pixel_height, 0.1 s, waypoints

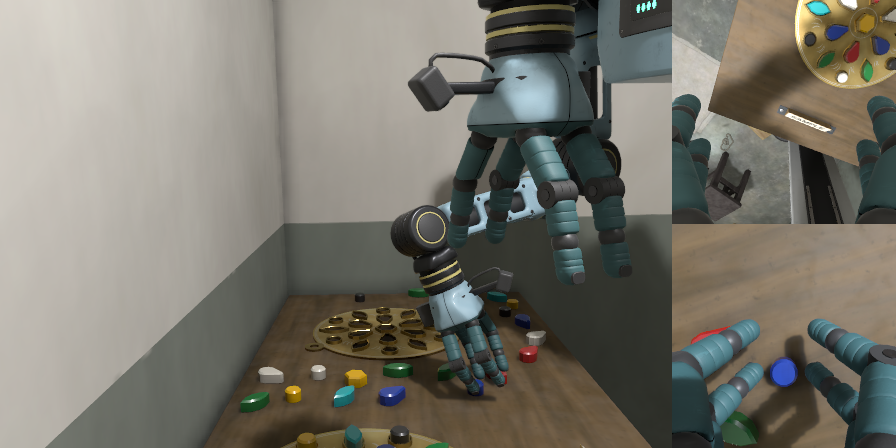R 201 342 777, 39 91 -16, -38 0 -93, 32, tips 19 -24 131, 19 24 131, -19 24 131, -19 -24 131. L 137 85 421, 0 100 0, -33 0 94, 112, tips 19 66 131, 19 -66 131, -19 -66 131, -19 66 131. Base. Camera 374, -1 15 99, 100 4 0

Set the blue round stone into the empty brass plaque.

R486376027500500500501t500500501i500500500m500500500r500500500 L526242289 B500500500
